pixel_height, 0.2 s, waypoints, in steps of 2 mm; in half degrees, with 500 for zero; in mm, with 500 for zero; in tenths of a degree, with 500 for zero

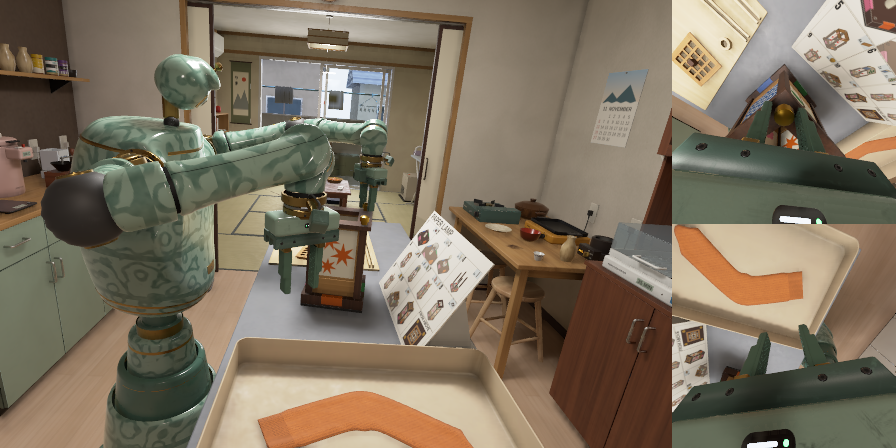R -39 285 573, 0 100 0, -85 0 -53, 40. L 115 287 1125, 0 100 0, 50 0 -87, 33. Base. Camera 1405, 2 30 95, 100 -7 0

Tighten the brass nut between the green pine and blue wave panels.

R299281560499500500500 L366205558500440500500 B500500500
